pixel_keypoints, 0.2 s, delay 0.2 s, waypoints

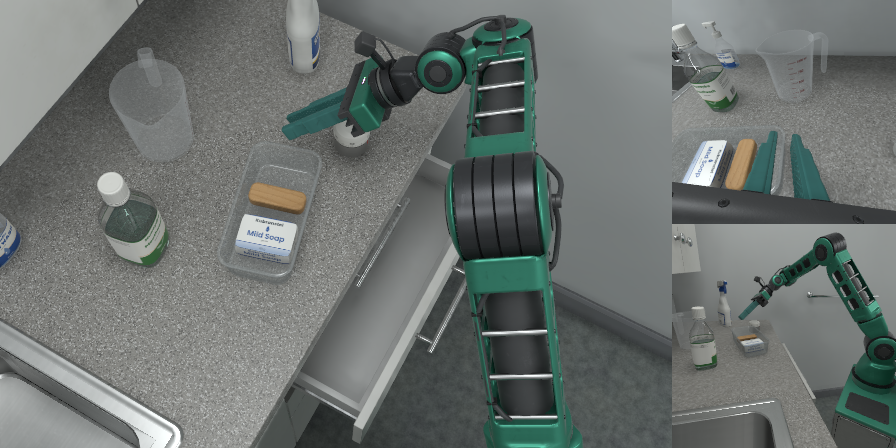R -67 -159 1227, -81 25 54, 22 -71 67, 19. Camera 2054, 0 -44 -90

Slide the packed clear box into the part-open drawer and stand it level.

R508343524446389523453366523
